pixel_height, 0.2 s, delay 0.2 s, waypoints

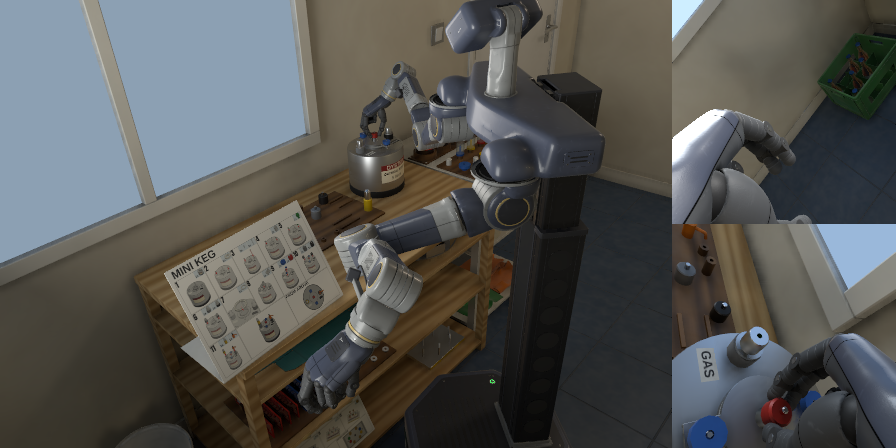R 78 762 1864, 0 100 0, -100 0 -4, 17, tips 15 31 124, 24 62 125, 6 63 125, -9 40 63, -21 39 56. L -66 720 622, 0 100 0, 93 0 37, 45, tips 15 -17 124, 24 -76 126, 7 -77 125, -10 -40 66, -21 -40 60. Base. Camera 979, -4 52 85, 100 8 0

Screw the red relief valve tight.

R373132217500596500486t502516495i499492498m500492497r500500496l500500497 L332396258500501500501t500499500i500500500r500500499l500500500 B500500500
